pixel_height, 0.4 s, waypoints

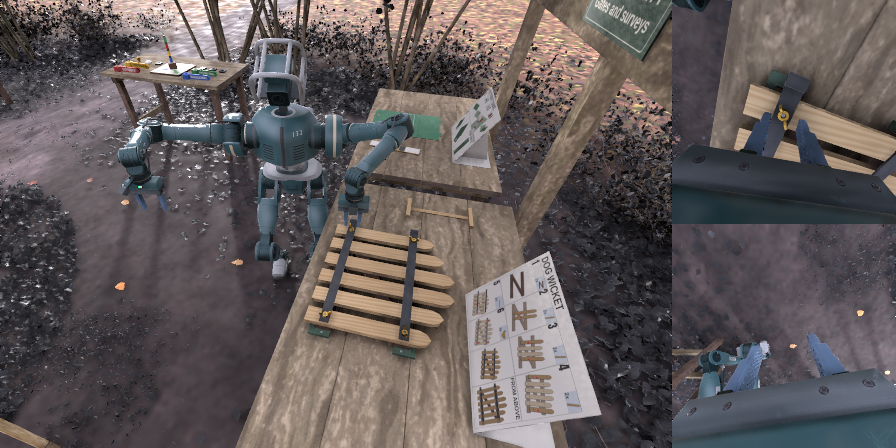R -649 781 919, 0 100 0, -100 0 0, 64. L 81 844 916, 0 100 0, 100 0 -10, 36. Base. Camera 922, 1 68 73, 100 -2 0

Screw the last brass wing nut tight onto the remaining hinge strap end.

R153205141 L368205156500500499544 B500500500
